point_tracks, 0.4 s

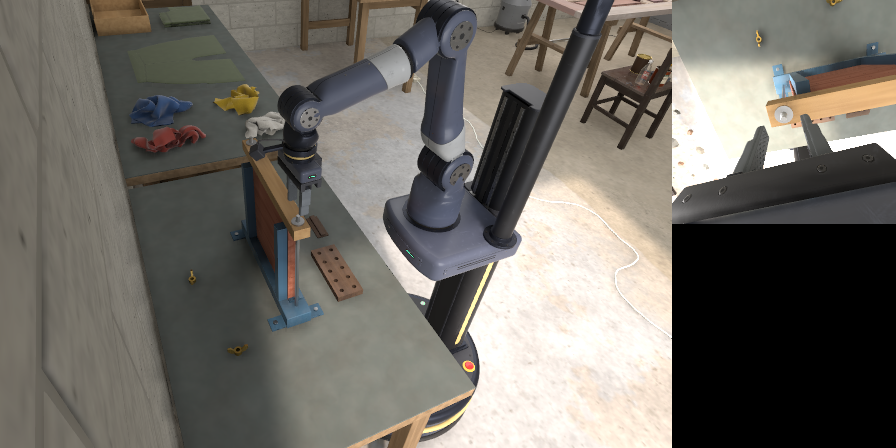R -83 -47 993, -8 74 66, -50 -61 62, 45. Base. Camera 1789, 7 -74 -67
0: (298.4, 155.0, 0.913)
1: (303.7, 210.1, 0.973)
2: (290.5, 192.9, 1.013)
base: (0.000, 0.000, 0.000)

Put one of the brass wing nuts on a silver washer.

0: (298.8, 149.1, 0.903)
1: (304.3, 205.1, 0.963)
2: (290.9, 188.0, 1.003)
